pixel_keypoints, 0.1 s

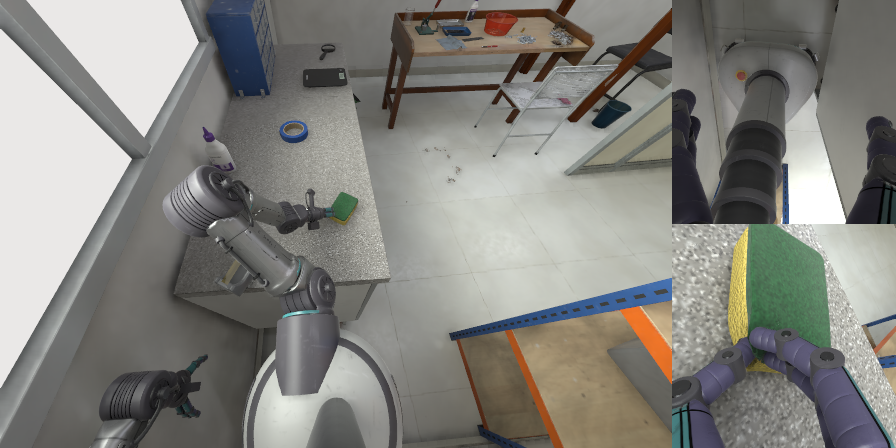R -8 -37 674, 68 -13 72, 72 -3 -69, 0, tips 0 -19 95, 8 -11 92, -8 -6 95. L -294 345 480, 0 52 85, -8 -85 52, 83, tips 0 50 96, 8 -49 97, -8 -49 97. Camera 595, 0 -52 -85

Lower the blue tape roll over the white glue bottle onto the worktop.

R465486500493480504500480495t500502500i500521504m500516501 L326747500
